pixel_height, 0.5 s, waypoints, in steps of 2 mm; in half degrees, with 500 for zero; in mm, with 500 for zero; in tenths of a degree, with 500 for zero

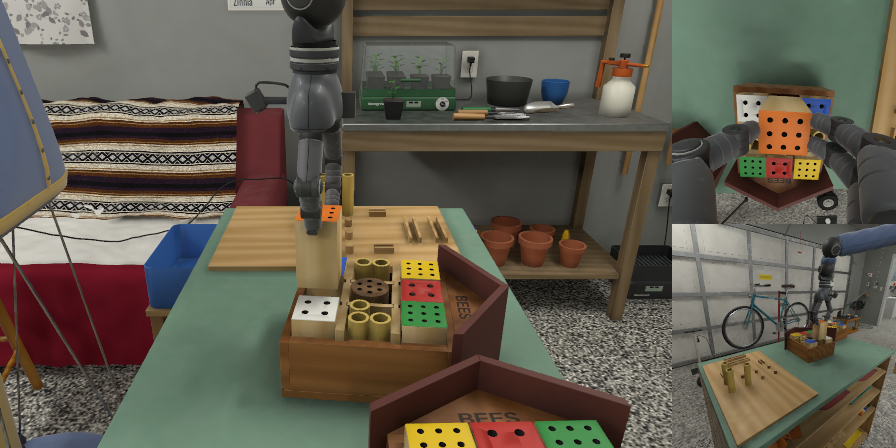R -26 257 680, 0 100 0, 11 0 99, 55, tips 0 -38 176, 15 39 178, -15 39 178. Base. Camera 1319, 0 38 92, 100 0 0

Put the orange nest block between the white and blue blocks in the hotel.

R319231513500500500485t500520495i500483496m500483496 B500500500
